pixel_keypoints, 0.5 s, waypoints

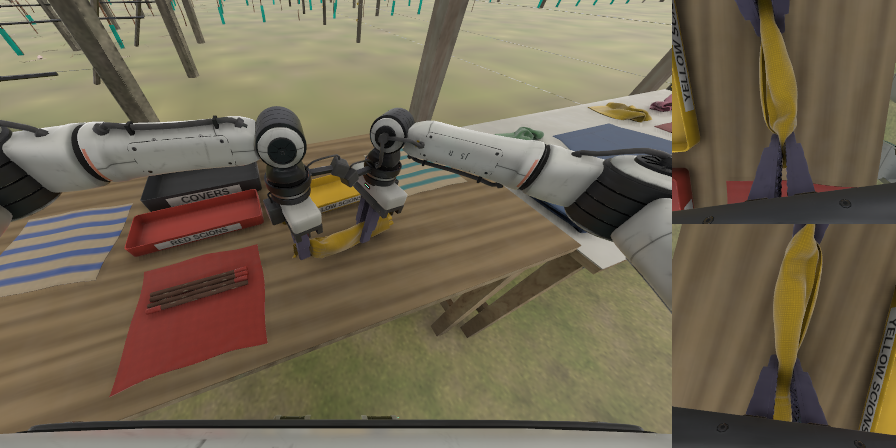R 66 25 558, -11 70 70, -48 -66 58, 15. L -72 58 487, 0 66 75, 48 66 -58, 7. Base. Head 0 49. Camera 469, 0 -66 -75

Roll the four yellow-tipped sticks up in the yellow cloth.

R532423485525486511519473499 L456451525464512539461502528 B500500500 E500500
